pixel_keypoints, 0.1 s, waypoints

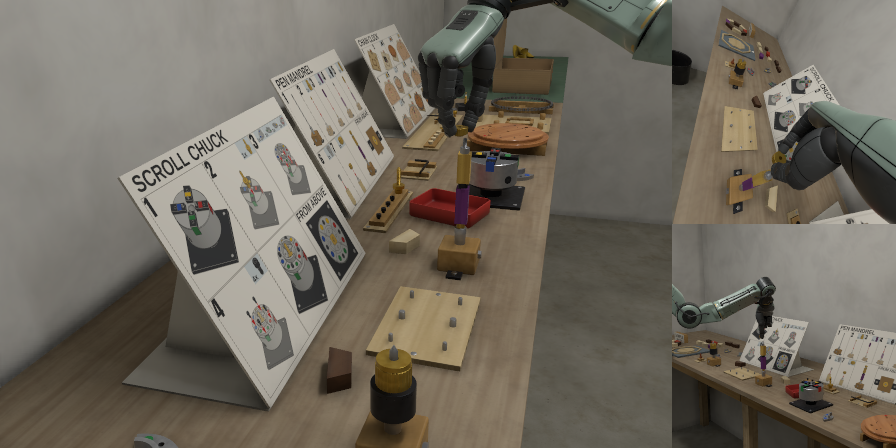R 179 -149 945, 2 92 38, -82 24 -52, 9, tips 20 36 148, 21 73 150, 8 54 76, -13 51 67. Base. Camera 468, -2 -92 -38

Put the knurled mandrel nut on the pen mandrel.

R631221514630344512621348516t501511496i502489496m500499501r500499501 B500500500
